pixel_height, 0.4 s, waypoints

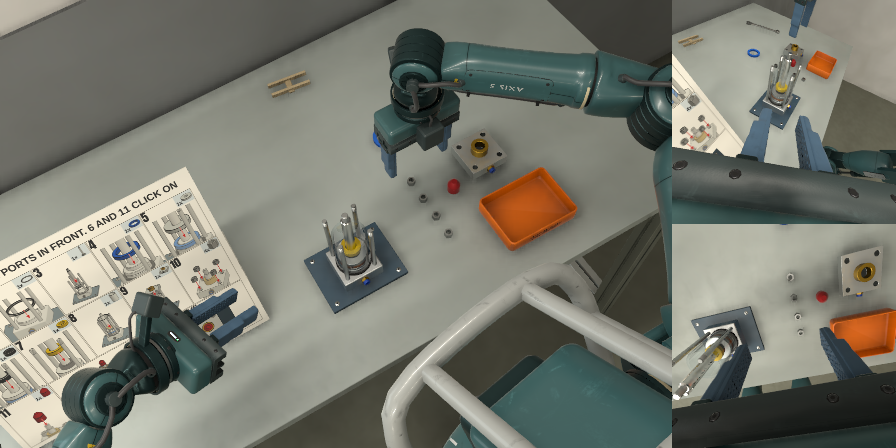R 27 839 563, -1 100 1, 88 1 48, 78. L -216 795 314, 59 47 66, 74 0 -67, 28. Base. Camera 1019, -10 88 47, 99 11 0

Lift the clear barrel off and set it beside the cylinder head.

R361193199499500500500 L237306223500500500500 B499500500
